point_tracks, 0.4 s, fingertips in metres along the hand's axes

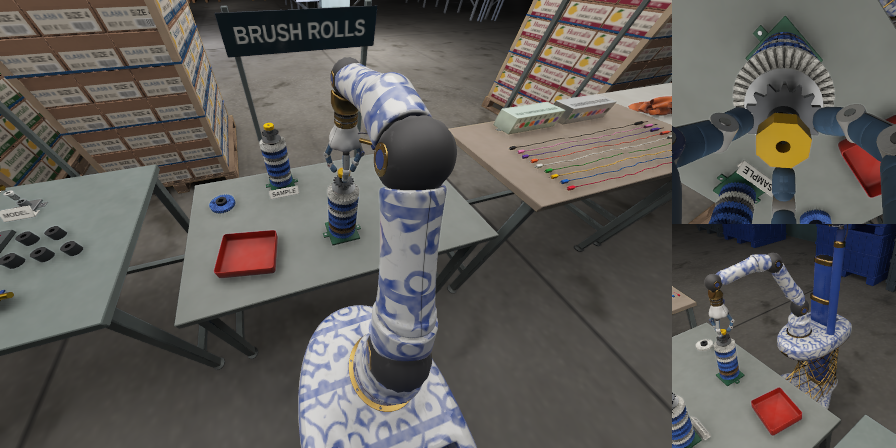R 24 -160 689, -1 64 77, -84 42 -35, 48, tips 0 -32 146, 28 15 146, -28 16 146. Base. Head -17 50. Camera 724, 0 -64 -77
0: (344.4, 133.3, 0.597)
1: (351.9, 166.7, 0.701)
2: (333.6, 174.2, 0.677)
3 thumb: (0.000, -0.032, 0.146)
4 index: (0.028, 0.015, 0.146)
5 middle: (-0.028, 0.016, 0.146)
base: (0.000, 0.000, 0.000)
head: (-0.293, 0.874)

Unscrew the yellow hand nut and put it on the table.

0: (344.1, 133.1, 0.597)
1: (353.8, 172.5, 0.682)
2: (332.2, 168.1, 0.696)
4 index: (0.028, 0.016, 0.146)
5 middle: (-0.028, 0.016, 0.147)
head: (-0.291, 0.873)
